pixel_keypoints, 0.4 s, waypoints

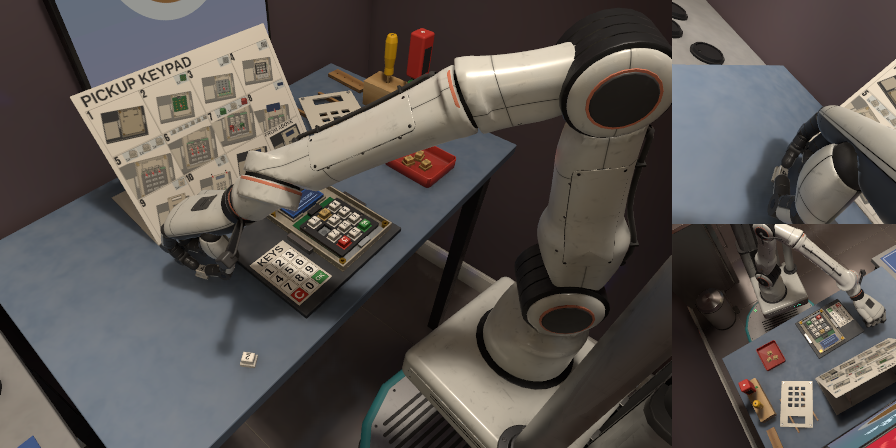R -241 84 833, -9 66 74, -93 -31 17, 2, tips 25 49 155, 26 83 157, 9 61 96, -14 58 86, -30 57 77. Base. Camera 1542, 1 -69 -73

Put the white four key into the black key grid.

R356492484370561486361557485t501507497i501492497m500502496r499501496l500501497 B500500500
